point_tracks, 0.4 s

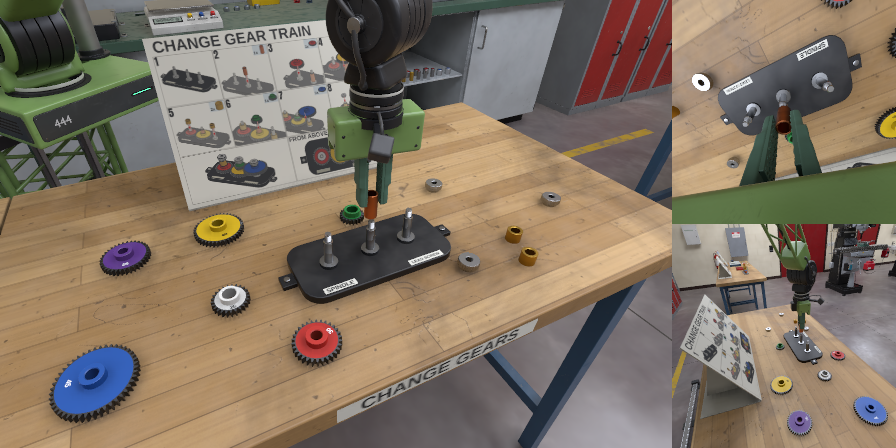R 50 -29 571, 2 79 61, -97 17 -19, 18. Base. Camera 1279, -2 -79 -61
0: (373.9, 123.4, 0.497)
1: (382.8, 200.8, 0.574)
2: (357.6, 205.0, 0.567)
base: (0.000, 0.000, 0.000)

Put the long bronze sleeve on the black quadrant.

0: (374.7, 137.1, 0.509)
1: (377.7, 212.1, 0.585)
2: (364.4, 214.4, 0.581)
